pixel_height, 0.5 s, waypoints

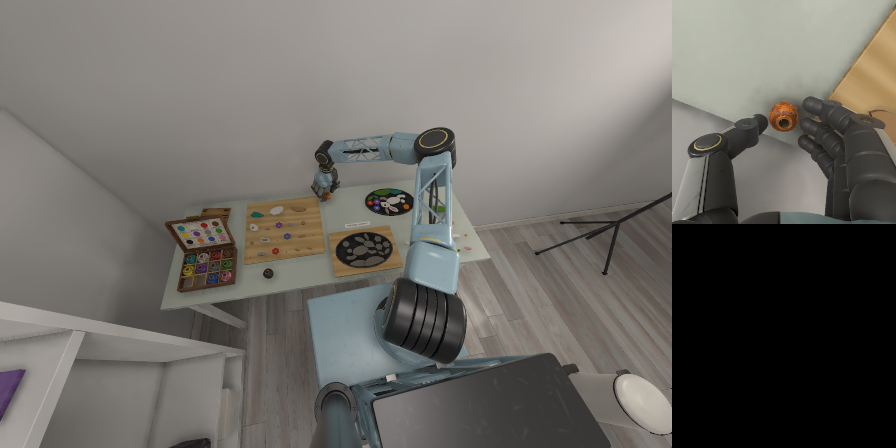R -51 938 811, -3 100 4, -83 -1 -55, 43, tips 0 -34 176, 30 32 178, 0 32 178, -30 33 178. Base. Head -12 57. Camera 987, 0 84 54, 100 0 0

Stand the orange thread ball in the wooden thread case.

R326191049501500500479t500510500i500492500m500491500r500490499 B500500500
